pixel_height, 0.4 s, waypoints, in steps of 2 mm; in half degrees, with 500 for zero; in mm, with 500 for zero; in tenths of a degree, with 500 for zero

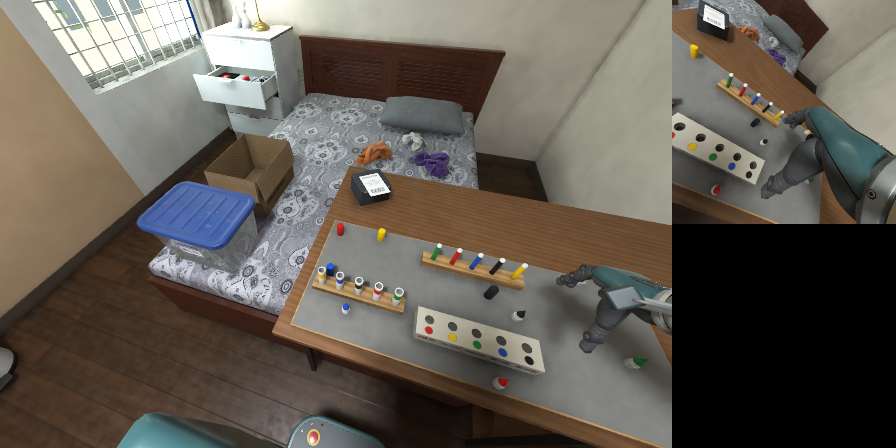R 412 427 176, 0 100 0, 31 0 95, 96, tips 15 -12 123, 23 106 124, 6 106 125, -10 40 66, -21 39 60. Base. Camera 1463, 0 75 66, 100 0 0

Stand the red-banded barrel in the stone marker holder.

R569313510500500500500t500500500i499500500m499500500r500500500l500500500
